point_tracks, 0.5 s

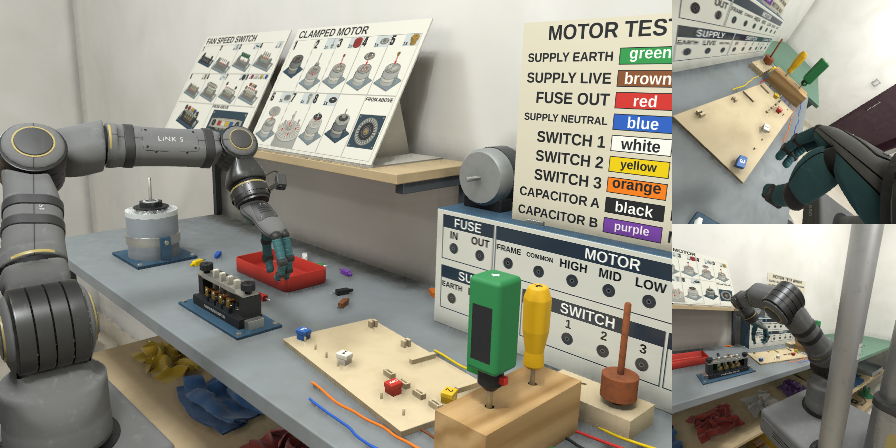R -98 75 1056, 4 96 26, 50 21 -84, 32, tips 12 17 104, 20 61 105, 5 61 105. Base. Camera 442, 0 -97 -23
0: (270.3, 197.4, 1.025)
1: (268.5, 265.0, 1.078)
2: (282.0, 273.4, 1.034)
3: (0.012, 0.017, 0.104)
4: (0.020, 0.061, 0.105)
5: (0.005, 0.061, 0.105)
base: (0.000, 0.000, 0.000)

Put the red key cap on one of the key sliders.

0: (322.8, 222.6, 0.922)
1: (323.1, 294.3, 0.980)
2: (341.7, 304.5, 0.938)
3: (0.013, 0.017, 0.104)
4: (0.019, 0.062, 0.105)
